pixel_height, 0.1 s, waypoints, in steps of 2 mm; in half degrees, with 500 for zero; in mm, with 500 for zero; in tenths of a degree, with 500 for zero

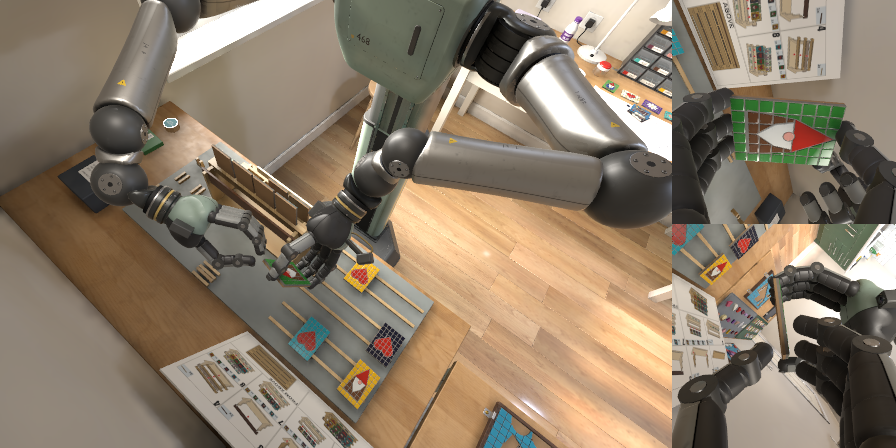R -92 547 253, 87 40 -28, 49 -64 59, 17, tips 0 -19 145, 23 17 146, 0 17 146, -23 17 146. L -19 574 224, -58 60 -55, -53 -79 -31, 83, tips 0 52 145, 23 -48 147, 0 -48 146, -23 -48 147. Base. Camera 1742, 9 86 50, 99 -11 0

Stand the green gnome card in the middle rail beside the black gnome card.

R258254594500500501499t500501500i500499500m500499500r500499500 L292272584500500500486t500467496i500518499m500517499r500518499 B500500500
